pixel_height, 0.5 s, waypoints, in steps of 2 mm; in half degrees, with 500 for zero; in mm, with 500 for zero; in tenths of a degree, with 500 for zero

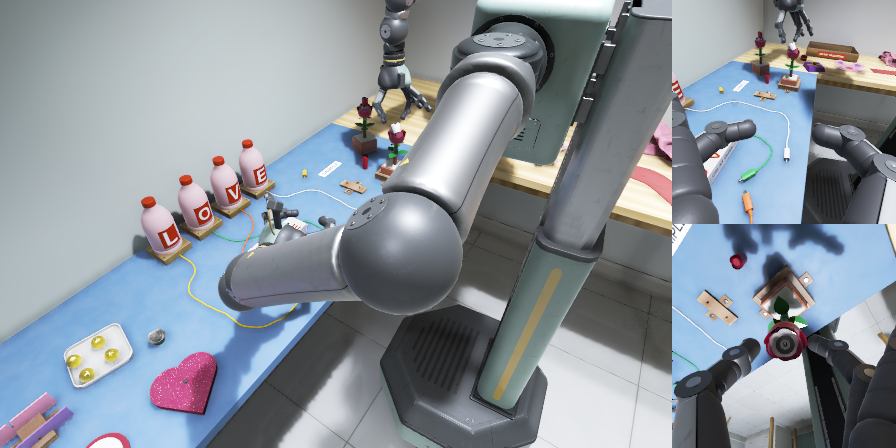R 149 516 1079, 4 99 -12, 95 0 31, 44, tips 0 -32 145, 23 99 132, 0 30 147, -23 102 129. L -74 499 608, 39 14 91, 92 0 -40, 46, tips 0 33 129, 23 -96 135, 0 -31 131, -23 -103 129. Base. Camera 1492, -3 65 76, 100 4 0

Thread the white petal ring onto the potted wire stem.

R393121481501499500495t500502500i500503497m500498500r500500500 L309214497500500500501t500500500i500496496m500500500r500500500 B500500500
